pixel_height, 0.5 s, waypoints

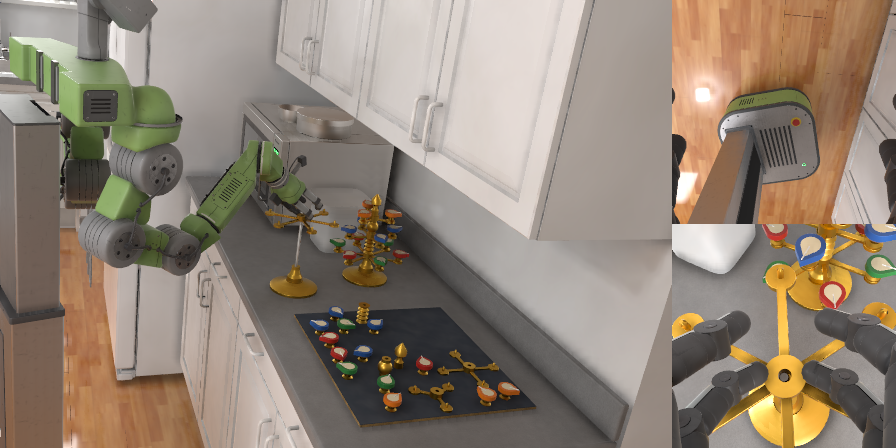R 6 661 1886, 50 65 57, 74 2 -67, 38, tips 18 -27 146, 18 26 146, -18 19 145, -18 -19 145. L -680 858 2137, 0 100 0, 92 0 39, 126, tips 18 74 147, 18 -74 147, -18 -74 147, -18 74 147. Base. Camera 893, 4 35 94, 99 -13 0

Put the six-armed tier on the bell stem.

R303226179500500500501t500500500i500500500m500484494r500516494 L075213035500500500500 B500500500
